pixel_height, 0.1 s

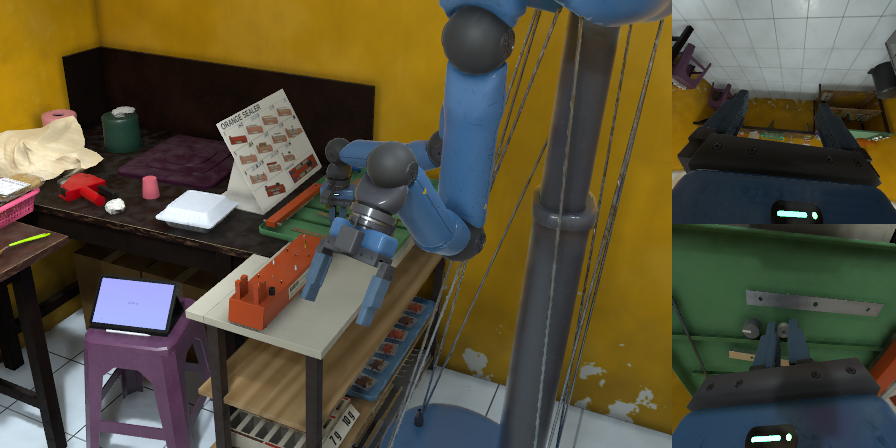R 20 900 1786, 0 100 0, -98 0 18, 16. L 12 577 883, -35 82 -44, 78 0 -62, 94. Base. Camera 932, 1 45 89, 100 -2 0

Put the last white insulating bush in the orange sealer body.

R333221055500500500484 L336304355 B500500500
